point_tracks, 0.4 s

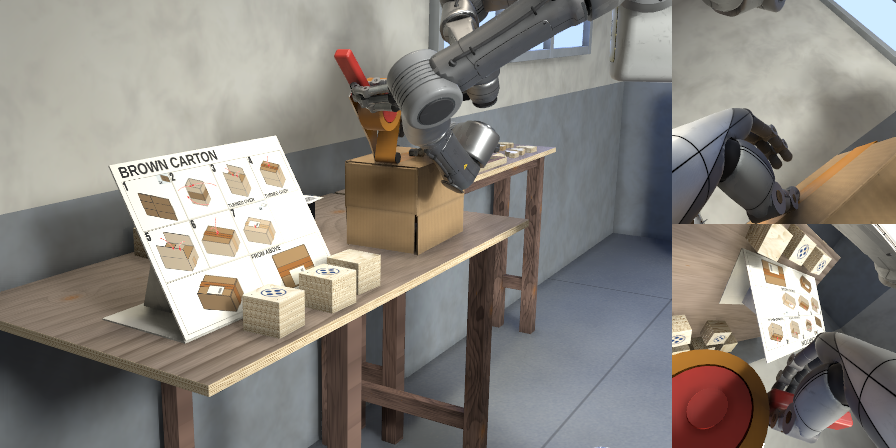R 55 -262 1665, -85 -12 51, -46 65 -61, 18, tips 15 30 134, 26 62 134, 6 67 135, -11 73 131. L 167 -182 1886, -45 40 80, 32 91 -27, 32, tips 15 -30 133, 25 -79 135, 6 -78 135, -11 -80 131. Base. Camera 485, 0 -97 -24
0: (417.2, 93.2, 1.604)
1: (366.7, 85.3, 1.677)
2: (358.4, 95.9, 1.654)
3: (0.015, 0.030, 0.134)
4: (0.026, 0.062, 0.134)
5: (0.006, 0.067, 0.135)
6: (-0.011, 0.073, 0.131)
10: (439.0, 115.3, 1.790)
11: (413.6, 152.4, 1.879)
12: (405.5, 131.8, 1.893)
13: (0.015, -0.030, 0.133)
14: (0.025, -0.079, 0.135)
15: (0.006, -0.078, 0.135)
16: (-0.011, -0.080, 0.131)
base: (0.000, 0.000, 0.000)

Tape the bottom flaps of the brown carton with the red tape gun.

0: (416.2, 93.5, 1.602)
1: (364.0, 87.8, 1.670)
2: (358.8, 94.2, 1.656)
3: (0.015, 0.062, 0.122)
4: (0.025, 0.060, 0.133)
5: (0.006, 0.056, 0.131)
6: (-0.011, 0.063, 0.128)
10: (439.2, 117.1, 1.792)
11: (415.3, 158.2, 1.877)
12: (404.1, 129.4, 1.897)
13: (0.012, -0.009, 0.135)
